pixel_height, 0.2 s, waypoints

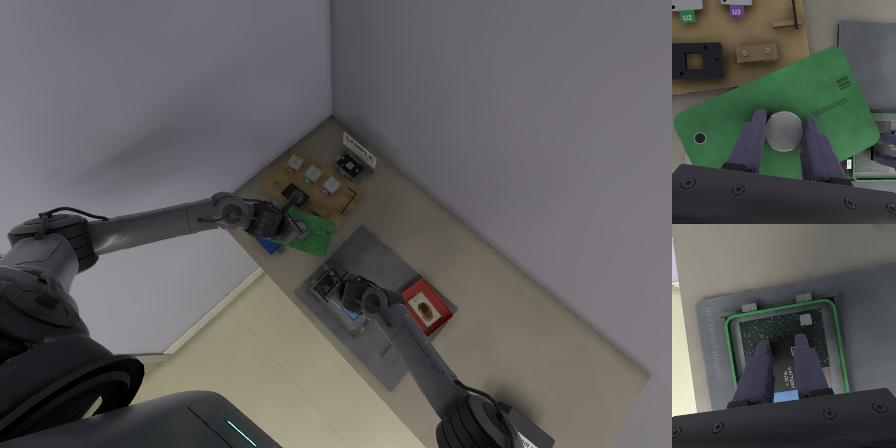R -9 950 171, -31 90 30, 69 0 72, 24. L -106 861 323, 32 91 25, 61 1 -79, 37. Base. Camera 984, 0 93 36, 100 0 0

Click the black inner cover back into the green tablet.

R332284033500501499501 L298227122500500500490 B500500500
